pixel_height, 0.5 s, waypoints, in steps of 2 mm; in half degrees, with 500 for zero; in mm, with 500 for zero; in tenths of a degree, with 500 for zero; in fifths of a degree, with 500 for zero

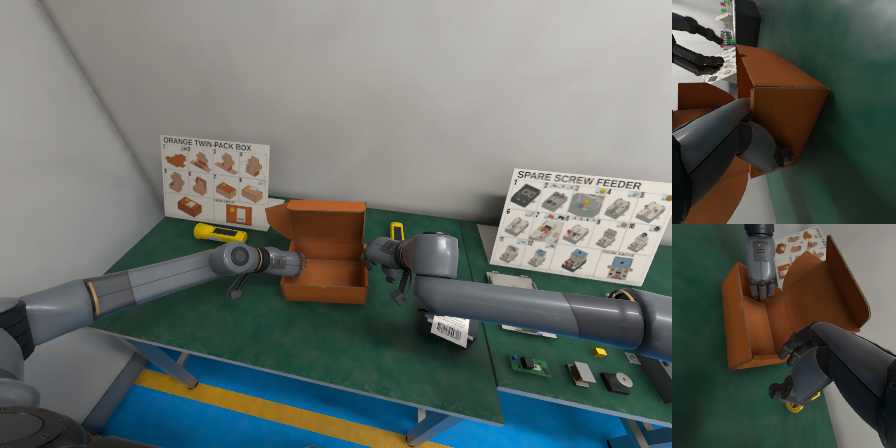R 112 515 381, 14 97 20, -69 -5 72, 40, tips 17 18 123, 26 75 124, 6 74 125, -15 74 121. L -134 607 470, 1 74 67, -99 -8 10, 4, tips 15 -35 123, 24 -56 123, 6 -55 123, -13 -54 120. Base. Head 9 43. Camera 1442, 0 68 73, 100 0 0

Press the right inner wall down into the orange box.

R369273455527447479486t501512499i499493499m500494500r500497500 L292266414499501500496t505476490i499509496m500505498r500501500 B500500500 E501500
